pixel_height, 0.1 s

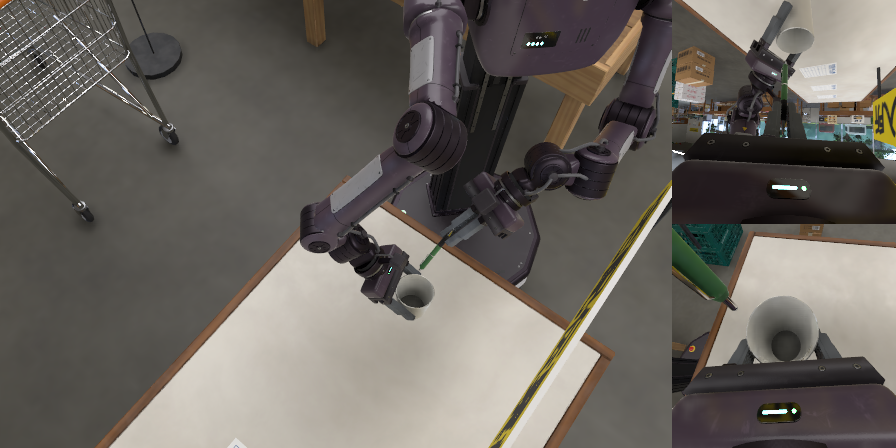R 126 1211 463, 66 69 -29, -40 0 -92, 69. L 179 1020 509, -74 59 -34, 40 -3 -92, 8. Camera 1343, -3 88 47, 100 3 0

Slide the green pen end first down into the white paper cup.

R414298132500500500497 L452243318514487500498
